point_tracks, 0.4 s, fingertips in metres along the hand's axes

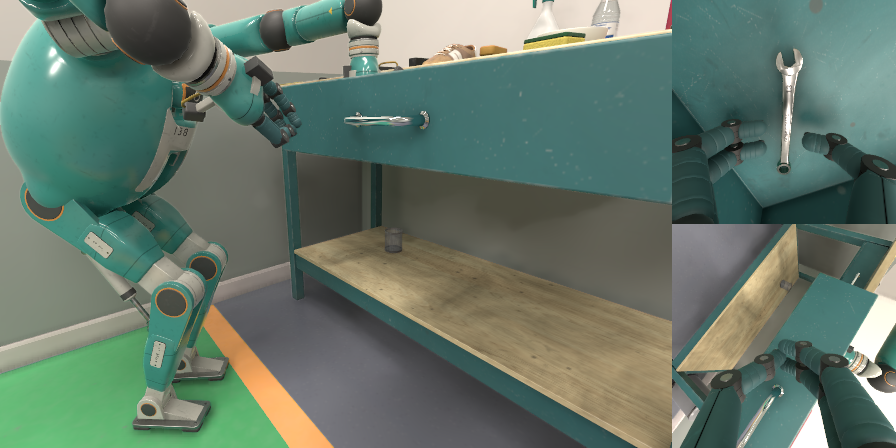R -72 -148 546, 43 17 89, -27 -92 30, 0, tips 0 -6 144, 12 2 146, -12 2 146. L 61 -189 761, 4 96 29, 17 28 -95, 34, tips 0 26 129, 12 -25 131, -12 -25 130. Camera 599, -3 -95 -30
0: (232.6, 84.5, 0.439)
1: (288.4, 130.3, 0.543)
2: (285.4, 119.2, 0.549)
3 thumb: (0.000, -0.006, 0.144)
4 index: (0.012, 0.002, 0.146)
5 middle: (-0.012, 0.002, 0.146)
10: (363.2, 71.2, 0.726)
11: (367.3, 133.5, 0.735)
12: (361.0, 132.3, 0.786)
13 thumb: (0.000, 0.026, 0.129)
14 index: (0.012, -0.025, 0.131)
15 middle: (-0.012, -0.025, 0.130)

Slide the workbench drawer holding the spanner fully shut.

0: (232.6, 84.4, 0.439)
1: (288.4, 130.3, 0.543)
2: (285.3, 119.2, 0.549)
10: (360.6, 39.8, 0.714)
11: (364.7, 103.7, 0.724)
12: (358.5, 104.2, 0.775)
